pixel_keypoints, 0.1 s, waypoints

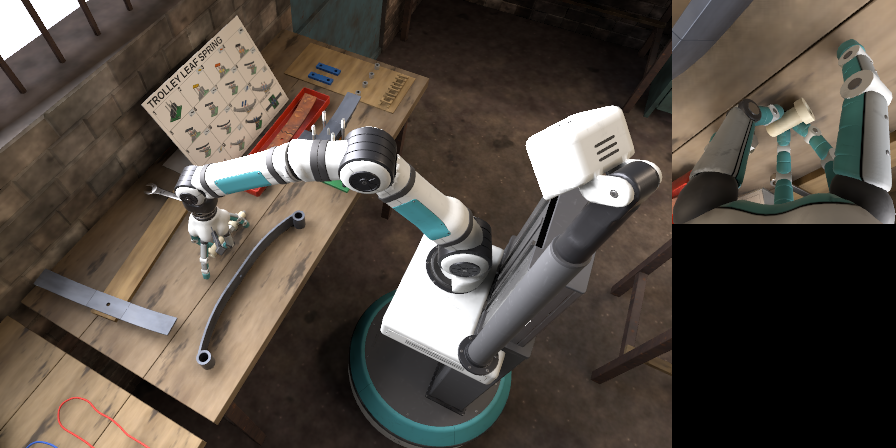R -315 54 1216, -1 55 83, -88 -39 25, 17, tips 0 -14 146, 89 -29 145, 11 14 145, -11 14 146, -89 -29 145. Base. Camera 1923, 0 -53 -85

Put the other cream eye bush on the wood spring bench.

R372490500386531501378526498t500505498i500500500m500497499r500497499l500500500 B500500500
